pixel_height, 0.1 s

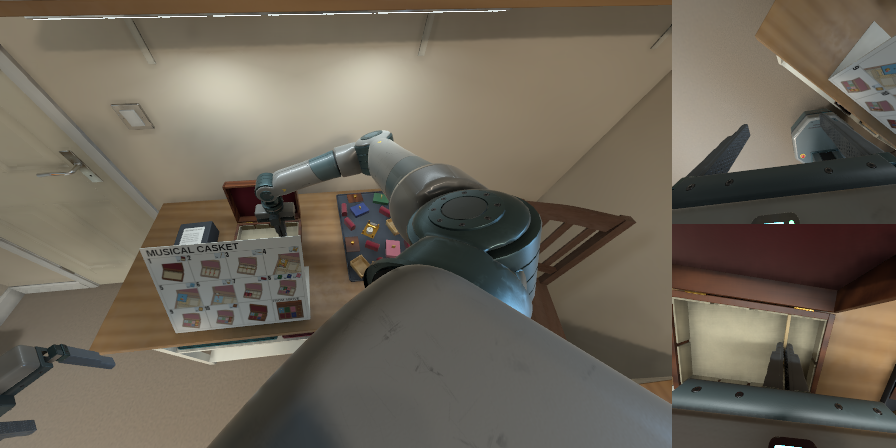R -208 736 511, 0 100 0, 100 0 9, 4. L -548 581 7, 0 100 0, 64 0 76, 128. Base. Head -50 52. Camera 770, 0 79 61, 100 0 0

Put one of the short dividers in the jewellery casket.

R283235035500500500510 L069392190500500500500 B500500500
